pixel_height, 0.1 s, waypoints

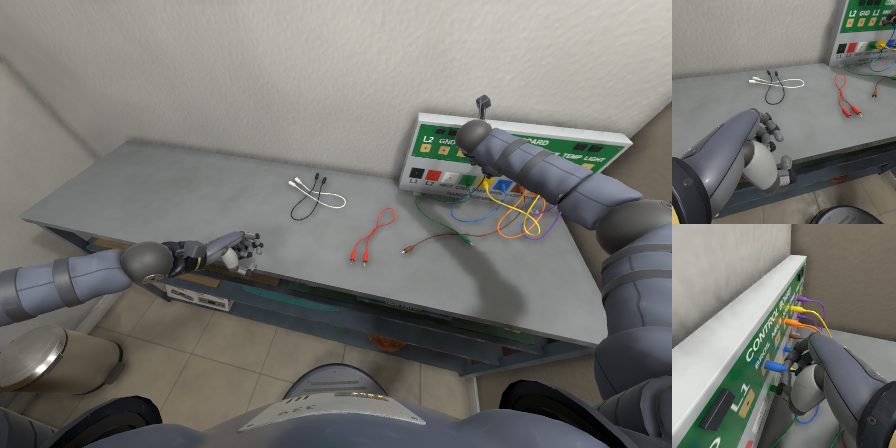R 441 429 569, 13 82 56, 97 0 -23, 0, tips 17 41 102, 19 53 106, 7 45 63, -11 43 56, -22 42 51. L -194 505 282, 57 82 -8, -14 0 -99, 13, tips 17 -27 107, 17 -67 107, 7 -44 74, -10 -40 66, -22 -39 60. Base. Head -2 52. Camera 597, 0 78 62, 100 0 0

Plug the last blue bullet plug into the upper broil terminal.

R479163172500499501500t504517490i505480487m500500500r500500500l500500500 L258260090500500500501t500500501i501500500m500500500r500500500l500500499 B500500500
